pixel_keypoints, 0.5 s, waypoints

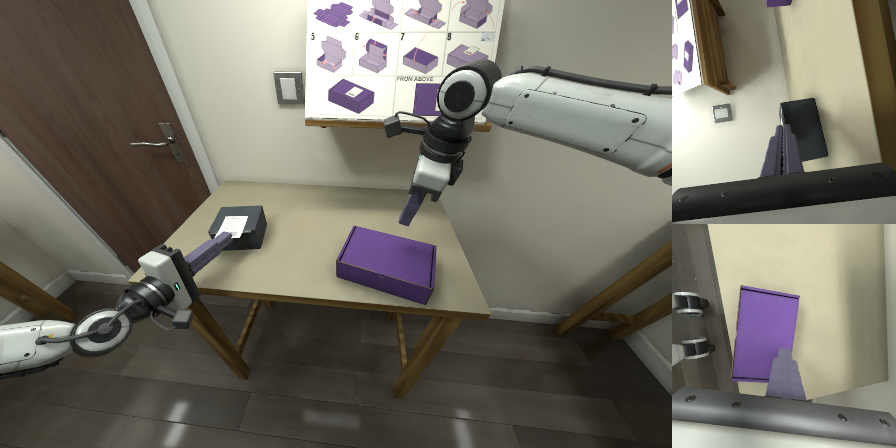R 154 -12 493, -8 63 77, 37 -70 61, 0. L -270 35 547, 33 -51 79, -3 83 55, 0. Base. Camera 459, 0 -76 -65

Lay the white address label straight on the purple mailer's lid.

R589425500567495500569486500 L333584410383532425382525431 B500500500
